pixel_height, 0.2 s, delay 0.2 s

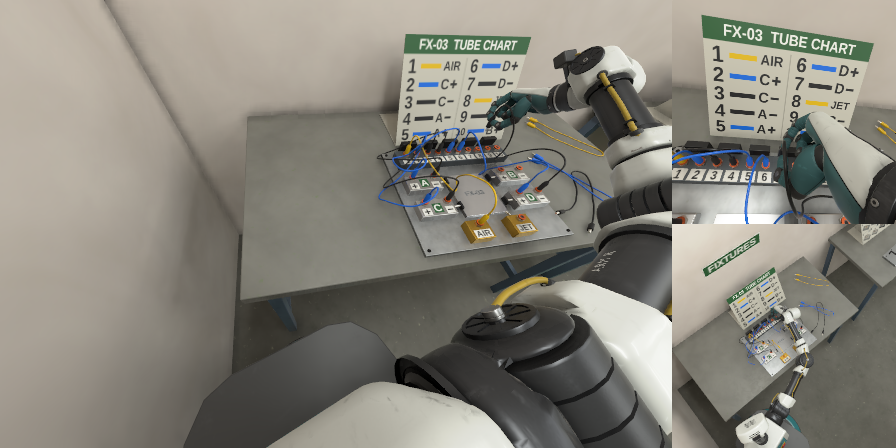R 456 342 580, -46 89 5, 12 0 99, 2, tips 17 34 106, 20 57 108, 7 45 63, -10 43 56, -22 42 50. Base. Head -27 48. Camera 487, 6 84 55, 100 -7 0

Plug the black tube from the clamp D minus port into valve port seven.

R480137099504506526498t502514493i501486492m500500500r500499500l501499501 B500500500
